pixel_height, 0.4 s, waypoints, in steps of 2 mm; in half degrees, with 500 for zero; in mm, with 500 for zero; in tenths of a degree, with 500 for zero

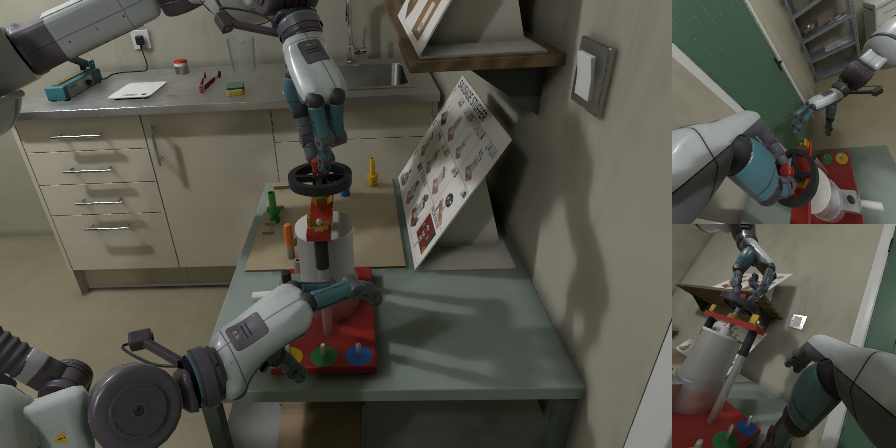R -33 446 481, 55 67 49, 64 -72 26, 119, tips 21 -14 152, 30 130 154, 6 130 154. L -40 278 674, 1 100 0, -47 1 88, 10, tips 23 -37 153, 24 -79 155, 9 -56 79. Base. Camera 1419, -3 51 86, 100 6 0

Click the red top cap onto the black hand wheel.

R328332487t500500500i500500500m500500500 L318148576501500500504t499502500i500497500m500501507 B500500500
